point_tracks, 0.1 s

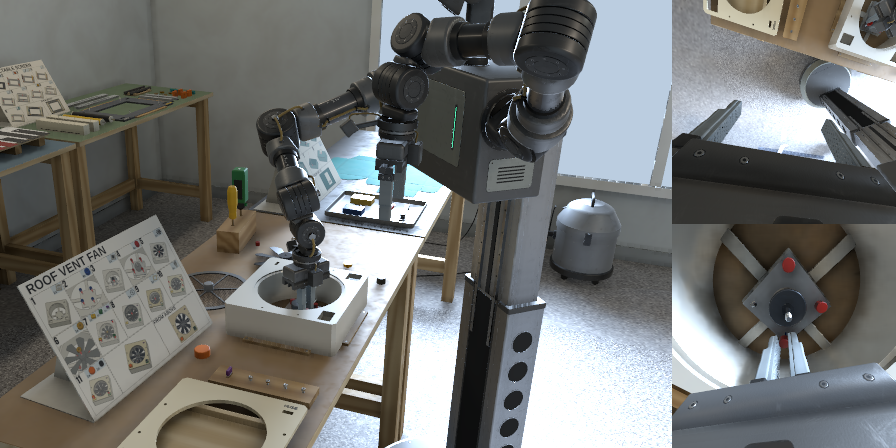R -74 205 1686, -3 93 38, 75 -23 62, 13. L 100 -39 1229, -3 93 37, 28 -35 90, 110. Base. Camera 878, 3 -93 -38
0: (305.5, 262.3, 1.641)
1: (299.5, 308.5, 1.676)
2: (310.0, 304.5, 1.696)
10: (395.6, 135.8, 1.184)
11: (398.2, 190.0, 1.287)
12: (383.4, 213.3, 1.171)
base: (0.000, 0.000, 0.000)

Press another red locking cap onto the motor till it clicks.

0: (306.3, 264.2, 1.643)
1: (302.3, 309.5, 1.682)
2: (308.7, 307.1, 1.695)
10: (395.5, 135.8, 1.184)
11: (398.1, 190.0, 1.287)
12: (383.3, 213.3, 1.171)
